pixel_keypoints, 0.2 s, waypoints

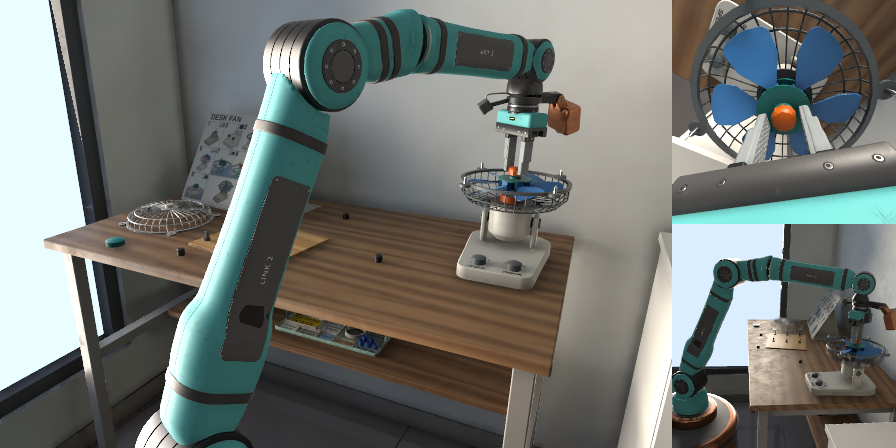R 396 -124 1107, 0 95 31, -32 -30 90, 38. Base. Camera 441, 0 -95 -32

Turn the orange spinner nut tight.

R684331499691416509664412490 B500500500
